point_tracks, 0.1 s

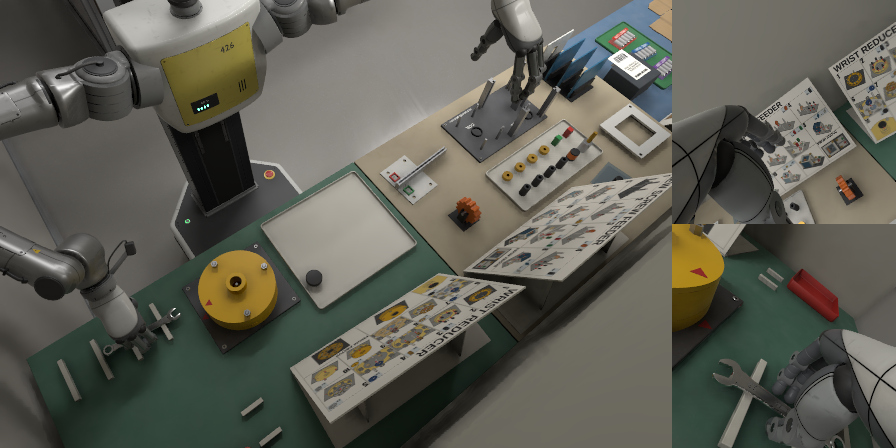R -423 237 995, -2 50 87, 55 73 -41, 24, tips 15 31 134, 25 71 136, 7 71 135, -11 44 72. L 307 -286 865, -4 46 89, -60 -72 35, 104, tips 9 10 133, 25 -112 135, 7 -113 135, -11 -113 131. Base. Camera 1025, 4 -46 -88
0: (122.5, 312.3, 0.891)
1: (140.0, 321.9, 1.004)
2: (147.4, 338.5, 0.985)
3: (0.015, 0.031, 0.134)
4: (0.025, 0.071, 0.136)
5: (0.007, 0.071, 0.135)
6: (-0.011, 0.044, 0.072)
10: (520.2, 20.3, 0.758)
11: (472.1, 55.1, 0.886)
12: (518.7, 94.0, 0.843)
13: (0.009, 0.010, 0.133)
14: (0.025, -0.112, 0.135)
15: (0.007, -0.113, 0.135)
16: (-0.011, -0.113, 0.131)
base: (0.000, 0.000, 0.000)

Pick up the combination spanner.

0: (121.9, 312.0, 0.888)
1: (140.6, 322.8, 1.000)
2: (147.2, 337.5, 0.983)
3: (0.016, 0.034, 0.134)
4: (0.025, 0.068, 0.136)
5: (0.007, 0.067, 0.135)
6: (-0.011, 0.044, 0.071)
10: (520.3, 20.4, 0.758)
11: (472.1, 55.1, 0.886)
12: (518.7, 94.1, 0.843)
